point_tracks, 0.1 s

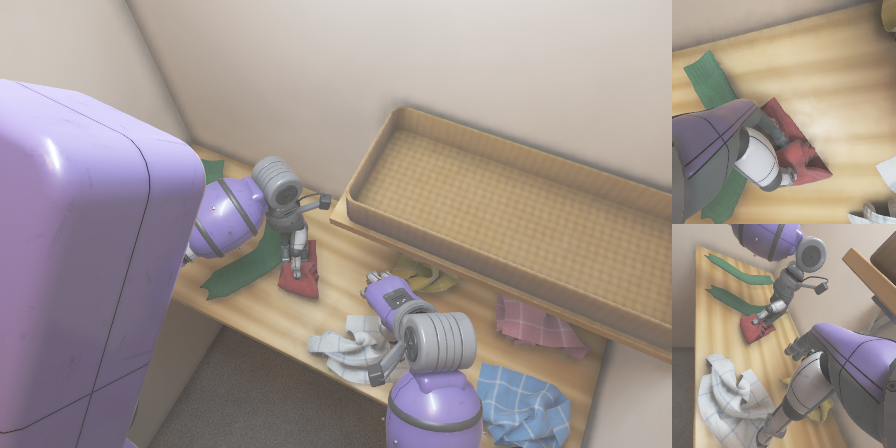R 76 158 809, 5 49 87, -40 -79 47, 96, tips 15 -12 123, 21 106 124, 4 107 125, -13 107 122. L -74 90 998, 4 96 26, -4 26 -96, 22, tips 14 -28 124, 21 -64 125, 4 -64 125, -13 -64 121. Base. Camera 1748, -5 -49 -87
0: (384.9, 293.5, 0.704)
1: (398.4, 353.6, 0.781)
2: (366.7, 290.3, 0.836)
3: (0.015, -0.012, 0.123)
4: (0.021, 0.106, 0.124)
5: (0.004, 0.107, 0.125)
6: (-0.013, 0.107, 0.122)
10: (294.4, 209.5, 0.967)
11: (296.7, 271.7, 0.978)
12: (299.0, 264.4, 1.018)
13: (0.014, -0.028, 0.124)
14: (0.021, -0.064, 0.125)
15: (0.004, -0.064, 0.125)
16: (-0.013, -0.064, 0.121)
base: (0.000, 0.000, 0.000)

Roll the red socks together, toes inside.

5: (0.004, 0.106, 0.125)
10: (294.7, 206.2, 0.966)
11: (297.0, 268.4, 0.979)
12: (299.4, 260.5, 1.021)
13: (0.015, -0.027, 0.124)
14: (0.021, -0.066, 0.125)
15: (0.004, -0.066, 0.125)
16: (-0.013, -0.066, 0.121)
